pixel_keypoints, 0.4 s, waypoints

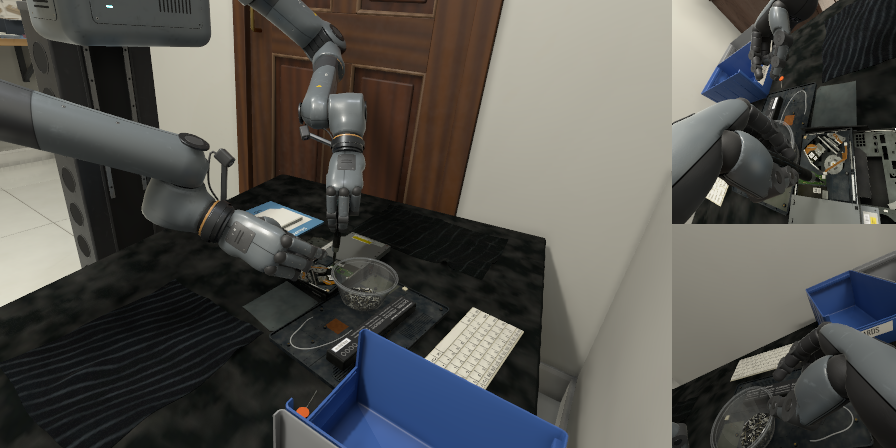R -40 45 640, 69 28 67, 55 39 -73, 8, tips 16 29 123, 25 64 125, 6 44 75, -13 40 67. L 3 -3 793, -2 90 43, 2 -43 90, 8, tips 16 -34 123, 24 -57 124, 6 -59 124, -14 -43 56. Base. Camera 960, 7 -90 -44

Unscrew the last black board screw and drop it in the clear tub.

R412510500470535500479547500t500500501i500499500m500500500r500500500 L502411491496495490504500507t506464482i499518491m500520488r500500500 B500500500
